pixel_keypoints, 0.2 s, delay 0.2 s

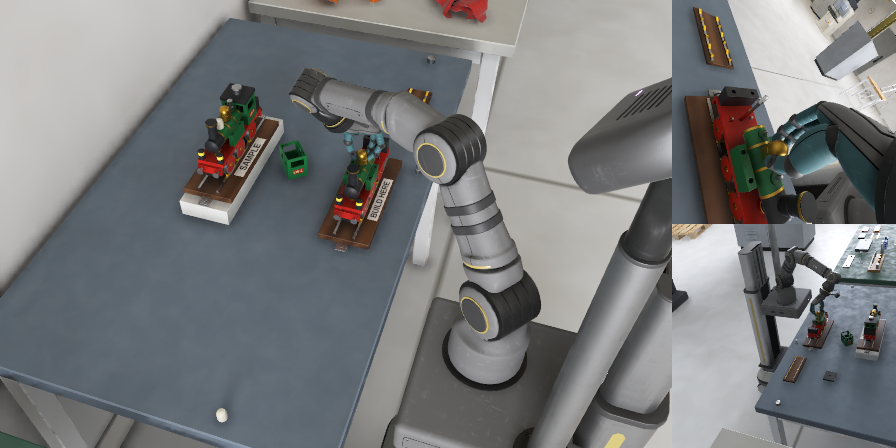R 54 -141 1381, 0 68 73, 96 -20 19, 16, tips 13 23 104, 20 52 106, 5 52 105. Base. Camera 1061, -1 -68 -74

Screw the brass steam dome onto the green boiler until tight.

R526325499520394504530398495t502513497i499492497m500494497 B500500500
